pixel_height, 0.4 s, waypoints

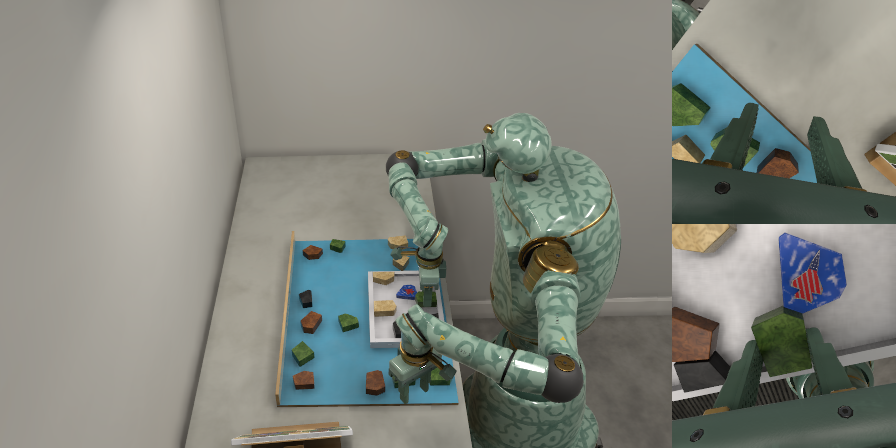R 191 1330 1364, 0 100 0, 4 0 100, 40. L 125 1274 1003, 0 100 0, -84 0 -55, 46. Base. Camera 1379, -2 62 78, 100 4 0

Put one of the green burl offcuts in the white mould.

R426295048500500500515 L413390105 B500500500
